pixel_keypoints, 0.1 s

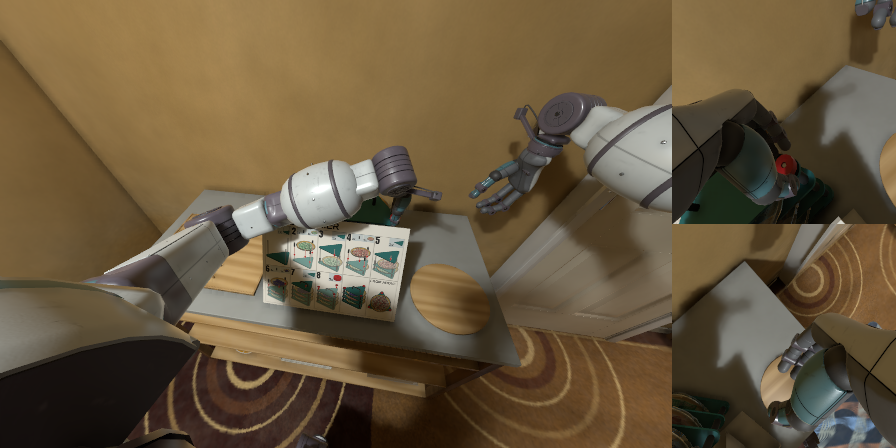R 422 -71 653, -71 55 44, 70 47 54, 44, tips 22 26 153, 30 90 154, 6 90 154. L 192 -29 707, 1 70 72, -40 66 -64, 36, tips 21 -30 153, 30 -86 155, 6 -86 154. Base. Head 22 46. Camera 708, 0 -70 -72

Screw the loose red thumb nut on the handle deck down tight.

R687422500639454504645470496t500500500i500500500m500501500 L567438499557493504561478496t500497500i500503500m500503500 B500500500
